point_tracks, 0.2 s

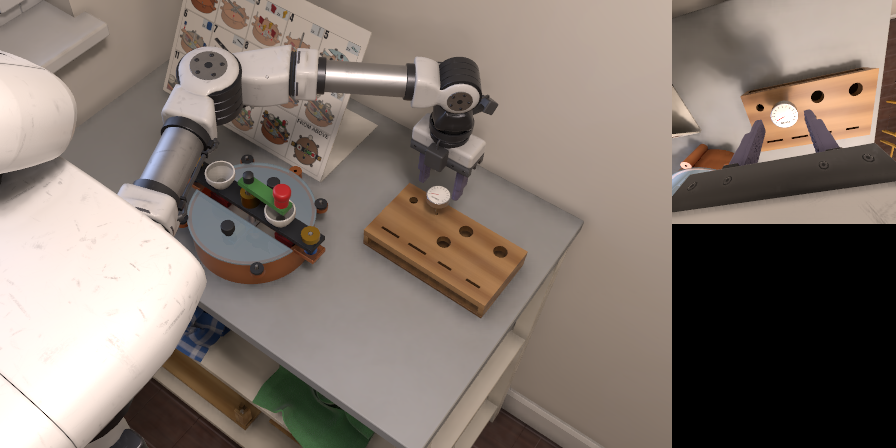R 179 -70 1317, -1 61 80, 80 48 -36, 56. Base. Camera 1949, 1 -61 -80
0: (448.6, 133.1, 1.222)
1: (421.4, 172.1, 1.331)
2: (459.0, 192.5, 1.304)
base: (0.000, 0.000, 0.000)

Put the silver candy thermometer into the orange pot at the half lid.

0: (446.6, 136.9, 1.227)
1: (420.9, 175.6, 1.337)
2: (458.3, 195.6, 1.308)
